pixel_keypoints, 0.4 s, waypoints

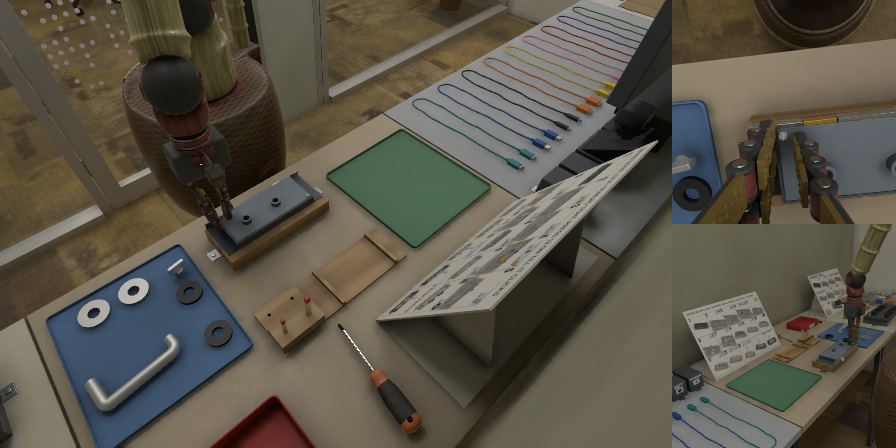R -226 -20 783, 2 64 77, 80 -47 37, 15. Base. Camera 1479, -1 -63 -77

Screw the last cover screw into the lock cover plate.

R369412504383491498387470510 B500500500
